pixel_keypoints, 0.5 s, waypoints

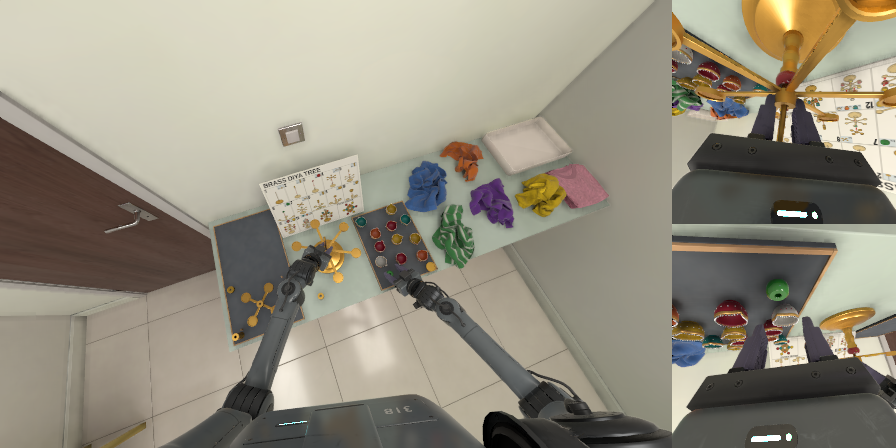R 238 200 942, -39 -24 89, -82 54 -21, 50. L -40 99 915, 33 -28 90, -87 -45 18, 26. Base. Head -6 69. Camera 1032, 0 -36 -93

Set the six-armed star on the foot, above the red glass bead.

R575590500 L477553508482530508496540505 B500500500 E501500
